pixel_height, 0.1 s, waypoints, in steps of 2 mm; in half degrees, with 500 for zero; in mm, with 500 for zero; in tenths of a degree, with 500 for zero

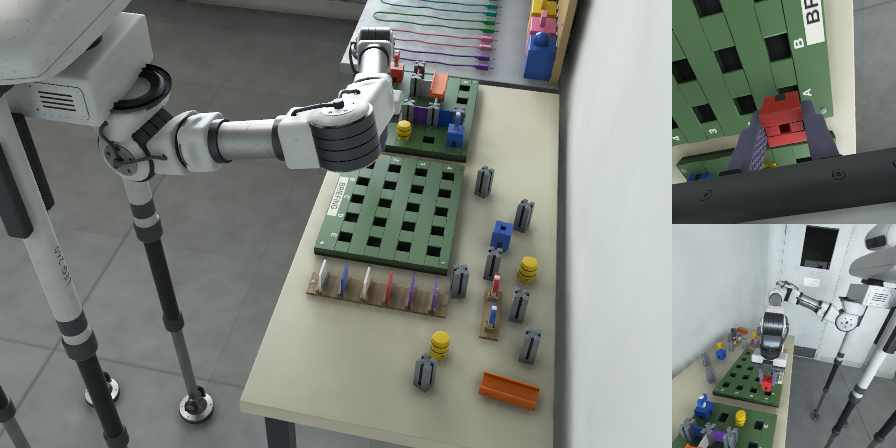R 73 908 1207, 0 100 0, -98 1 22, 33. Base. Camera 1807, 0 69 73, 100 0 0

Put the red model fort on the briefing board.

R370144446501500499467 B500500500
